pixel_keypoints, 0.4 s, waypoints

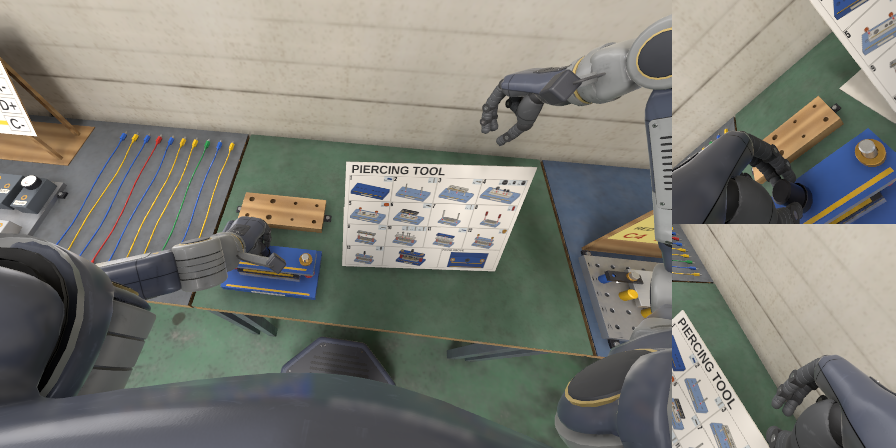R 284 -162 506, 0 47 88, -37 -82 44, 17, tips 15 31 125, 23 63 125, 6 63 125, -10 40 66, -21 39 60. L -171 59 659, -1 48 88, -13 87 -47, 18, tips 16 -30 124, 24 -64 125, 6 -63 125, -10 -40 62, -21 -39 56. Base. Head 8 62. Camera 765, 0 -47 -88

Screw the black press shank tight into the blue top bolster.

R701264502667373499652349504t500500500i500499500m500500500r500500500l500500500 L410500498422542505427530493t500486496i499507498m500508497r500500496l500499497
